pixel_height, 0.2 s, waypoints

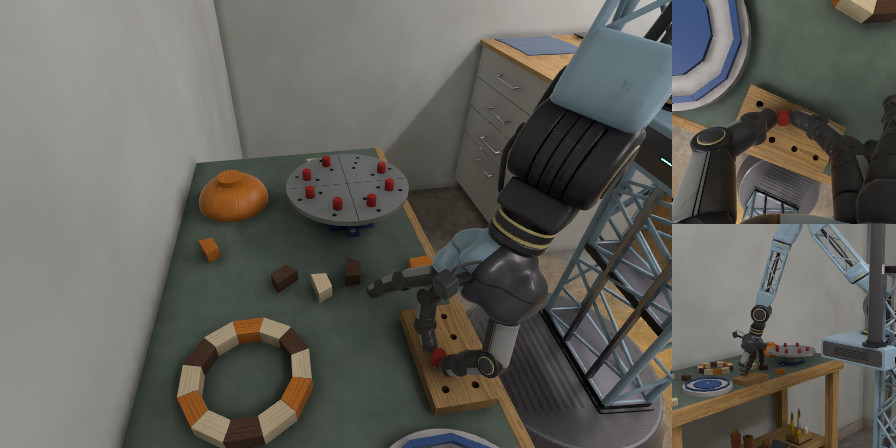R 131 434 277, -30 95 -13, -51 -5 86, 13, tips 0 -20 175, 30 114 165, 0 17 178, -30 114 165. Base. Camera 490, -1 63 78, 100 1 0

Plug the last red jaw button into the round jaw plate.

R444332085500501500487t500506498i500492505m500492497r500492505
